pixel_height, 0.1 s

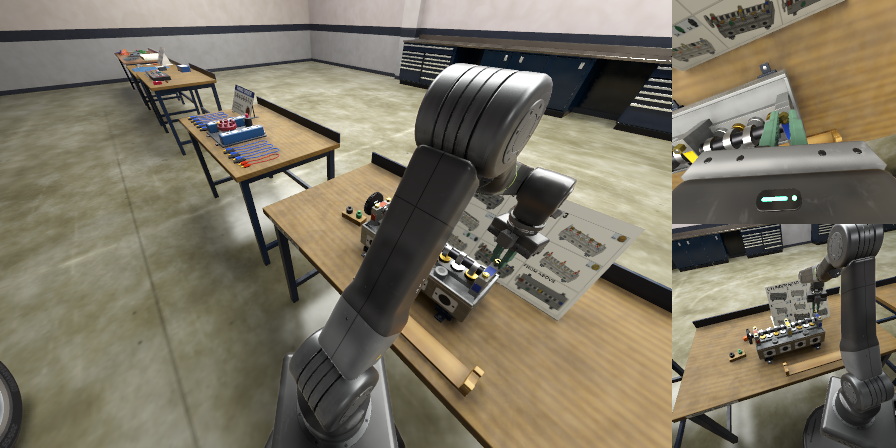R 439 500 424, 0 100 1, 42 1 -91, 13. Base. Camera 703, 0 66 75, 100 0 0

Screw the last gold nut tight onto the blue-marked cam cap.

R497260199500500500487 B500500500
